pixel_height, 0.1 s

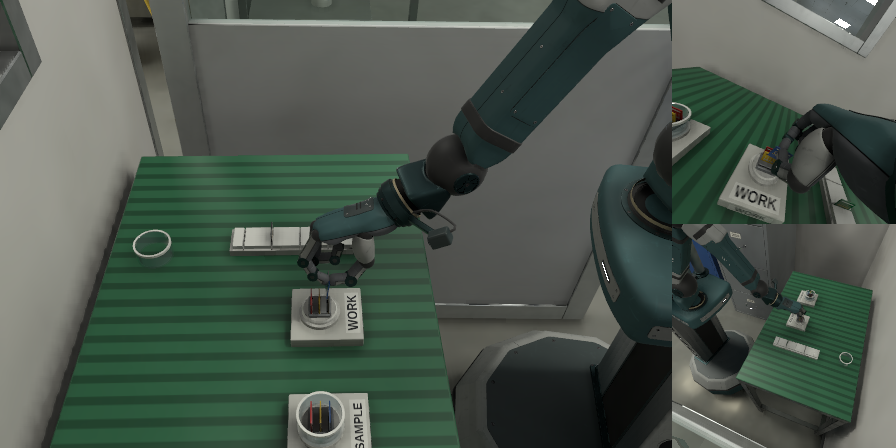R -10 639 519, -25 92 -29, -97 -23 12, 0, tips 18 38 106, 20 51 108, 6 44 63. Base. Camera 713, 1 71 70, 100 -1 0

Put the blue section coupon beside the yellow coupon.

R326294061499499500500t500504498i500497498m500500500
